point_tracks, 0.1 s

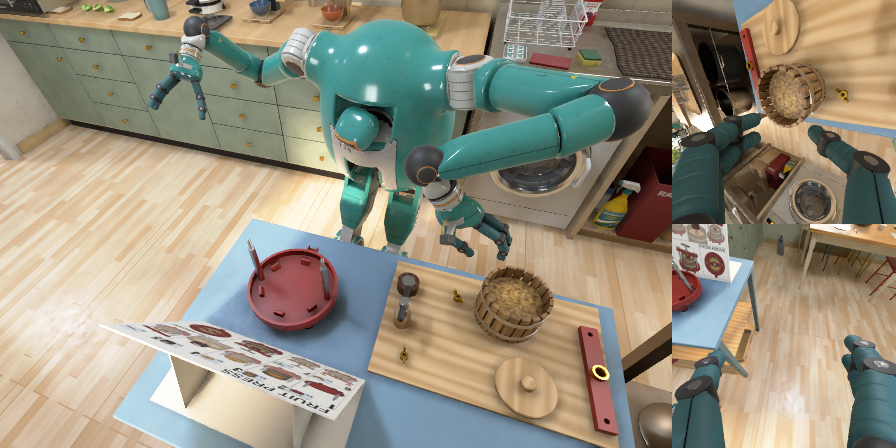R -456 -332 1038, -23 97 0, -97 -23 6, 126, tips 0 -75 146, 12 74 147, -12 74 147. L 301 53 728, 62 66 42, -64 10 76, 52, tips 0 35 145, 12 -34 147, -12 -34 147. Base. Camera 1581, -5 -68 -73
0: (186.7, 67.6, 1.038)
1: (201.1, 113.5, 1.034)
2: (153.2, 102.6, 1.042)
3: (0.000, -0.075, 0.146)
4: (0.012, 0.074, 0.147)
5: (-0.012, 0.074, 0.147)
10: (455.2, 209.2, 0.677)
11: (467.2, 250.2, 0.756)
12: (500.9, 248.5, 0.701)
13: (0.000, 0.035, 0.145)
14: (0.012, -0.034, 0.147)
15: (-0.012, -0.034, 0.147)
base: (0.000, 0.000, 0.000)

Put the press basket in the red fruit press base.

0: (186.7, 67.6, 1.038)
1: (201.1, 113.5, 1.034)
2: (153.2, 102.7, 1.043)
10: (457.9, 219.7, 0.693)
11: (474.1, 260.4, 0.763)
12: (507.4, 254.6, 0.710)
14: (0.012, -0.033, 0.146)
15: (-0.012, -0.034, 0.146)
